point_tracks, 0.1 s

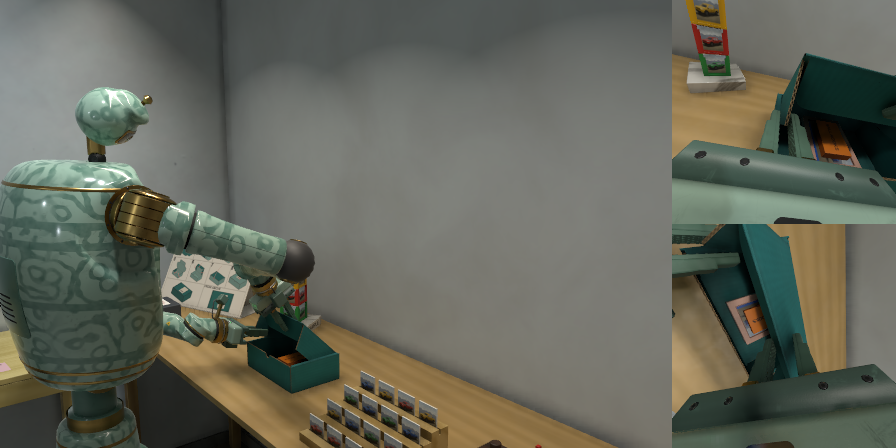R -129 266 1662, 42 80 43, 70 -59 41, 25. L -213 309 1760, 80 13 59, 57 14 -81, 13. Base. Camera 1459, -1 -99 -17
0: (266.7, 287.9, 1.610)
1: (281.4, 326.8, 1.653)
2: (293.6, 315.8, 1.671)
10: (222.8, 329.5, 1.689)
11: (263.5, 332.2, 1.746)
12: (258.0, 329.0, 1.773)
base: (0.000, 0.000, 0.000)

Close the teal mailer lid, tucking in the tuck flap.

0: (266.9, 288.1, 1.610)
1: (281.7, 326.8, 1.653)
2: (293.8, 316.0, 1.671)
10: (222.7, 329.6, 1.690)
11: (263.5, 332.2, 1.746)
12: (257.8, 328.8, 1.774)
